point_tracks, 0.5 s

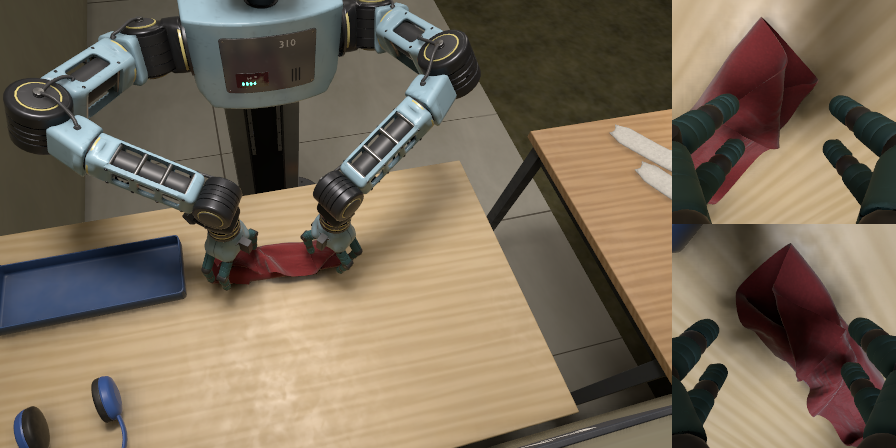R -215 76 974, -8 51 86, 43 -76 49, 88, tips 18 -52 131, 19 52 131, -19 52 131, -19 -52 131. L -12 61 1005, -7 50 86, 81 53 -24, 60, tips 18 38 131, 19 -38 131, -19 -38 131, -19 38 131. Base. Camera 964, 7 -51 -86
0: (224.4, 231.5, 0.871)
1: (217.2, 280.9, 0.948)
2: (245.2, 239.6, 1.000)
3: (0.018, -0.052, 0.131)
4: (0.019, 0.052, 0.131)
5: (-0.019, 0.052, 0.131)
6: (-0.019, -0.052, 0.131)
10: (333.4, 223.6, 0.901)
11: (344.9, 261.9, 0.995)
12: (314.5, 241.6, 1.014)
13: (0.018, 0.038, 0.131)
14: (0.019, -0.038, 0.131)
15: (-0.019, -0.038, 0.131)
16: (-0.019, 0.038, 0.131)
base: (0.000, 0.000, 0.000)

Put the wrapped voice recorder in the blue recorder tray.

0: (248.5, 214.7, 0.859)
1: (249.4, 269.0, 0.934)
2: (257.0, 222.6, 0.990)
3: (0.019, -0.053, 0.131)
4: (0.019, 0.053, 0.131)
5: (-0.019, 0.053, 0.131)
6: (-0.019, -0.053, 0.131)
10: (359.7, 198.8, 0.879)
11: (366.5, 243.1, 0.969)
12: (339.9, 217.5, 0.996)
13: (0.019, 0.039, 0.131)
14: (0.019, -0.039, 0.131)
16: (-0.019, 0.039, 0.131)
